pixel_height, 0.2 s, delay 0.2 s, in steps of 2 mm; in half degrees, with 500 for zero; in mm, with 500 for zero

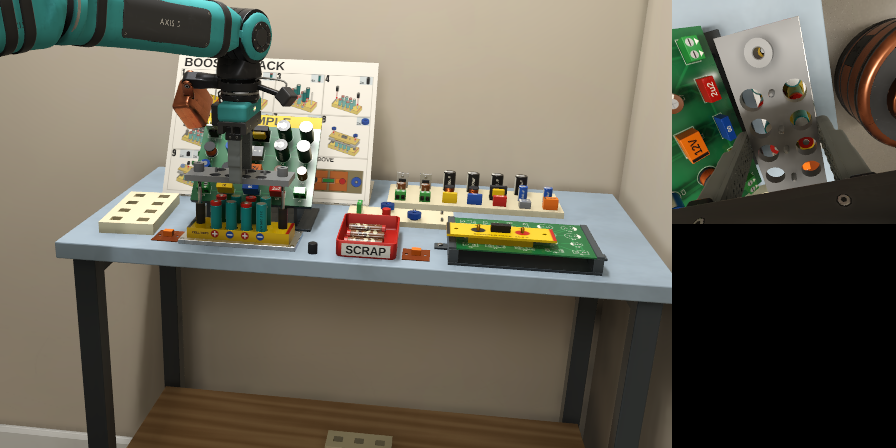R -151 340 1284, 0 100 0, -13 0 -99, 59. Camera 1312, 1 32 95, 100 -3 0

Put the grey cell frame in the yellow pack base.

R240194465500500500490
